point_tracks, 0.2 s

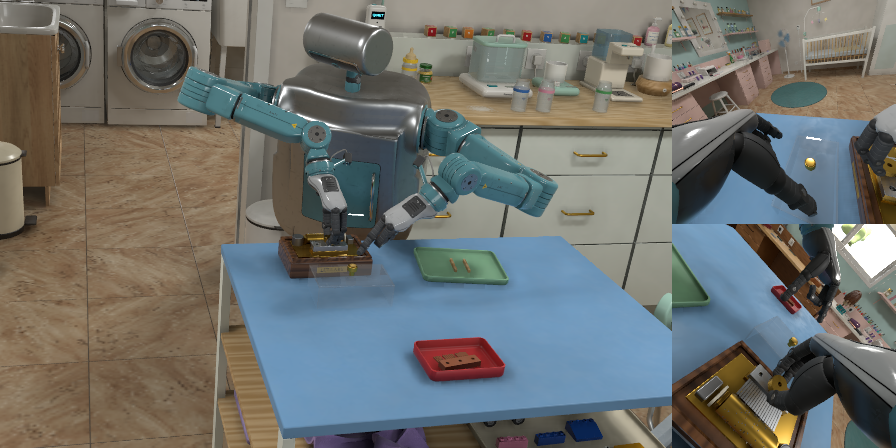R -12 28 1966, -10 92 39, 37 40 -84, 19, tips 15 28 124, 24 61 125, 7 62 126. L 85 39 1832, -49 64 60, 59 -26 76, 68, tips 15 9 124, 15 -103 125, 6 -44 74. Base. Camera 1680, 9 -92 -39
0: (334.9, 185.5, 1.919)
1: (326.6, 232.0, 1.982)
2: (333.0, 239.2, 1.949)
3: (0.015, 0.028, 0.124)
4: (0.024, 0.061, 0.125)
5: (0.007, 0.062, 0.126)
10: (406.9, 204.1, 1.760)
11: (387.6, 236.0, 1.865)
12: (364.0, 247.6, 1.799)
13: (0.015, 0.009, 0.124)
14: (0.015, -0.103, 0.125)
15: (0.006, -0.044, 0.074)
base: (0.000, 0.000, 0.000)

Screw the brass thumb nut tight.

0: (334.5, 185.6, 1.918)
1: (330.2, 233.7, 1.976)
2: (328.9, 238.0, 1.953)
3: (0.016, 0.041, 0.120)
4: (0.023, 0.055, 0.123)
5: (0.006, 0.054, 0.122)
10: (407.1, 204.1, 1.760)
11: (387.7, 236.0, 1.865)
12: (364.2, 247.6, 1.799)
14: (0.015, -0.103, 0.124)
